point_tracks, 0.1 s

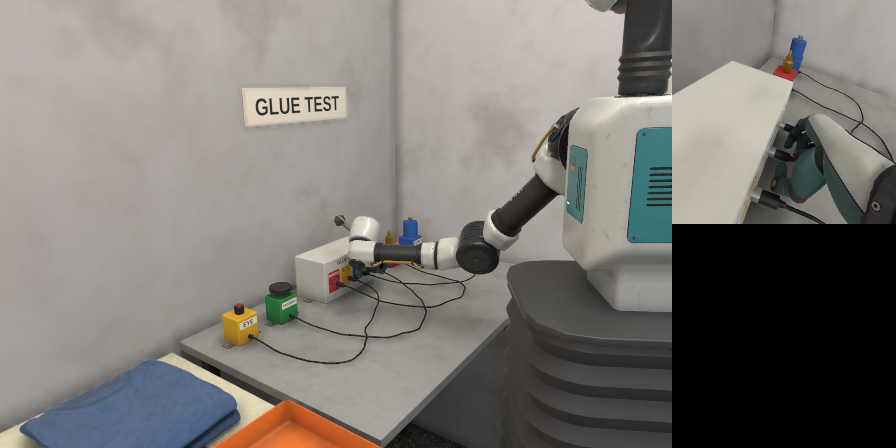R 85 156 1475, -25 84 48, 66 -21 72, 13, tips 17 27 106, 17 66 108, 6 45 70, -10 41 61, -22 40 56. Base. Camera 569, -4 -97 -25
0: (374.7, 242.0, 1.417)
1: (359.6, 276.2, 1.463)
2: (366.4, 273.0, 1.487)
3: (0.017, 0.027, 0.106)
4: (0.017, 0.066, 0.108)
5: (0.006, 0.045, 0.070)
6: (-0.010, 0.041, 0.061)
7: (-0.022, 0.040, 0.056)
base: (0.000, 0.000, 0.000)

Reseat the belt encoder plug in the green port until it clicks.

0: (375.0, 237.6, 1.411)
1: (360.0, 272.0, 1.457)
2: (366.6, 269.0, 1.480)
3: (0.017, 0.028, 0.107)
5: (0.006, 0.044, 0.074)
6: (-0.010, 0.041, 0.063)
7: (-0.021, 0.039, 0.059)
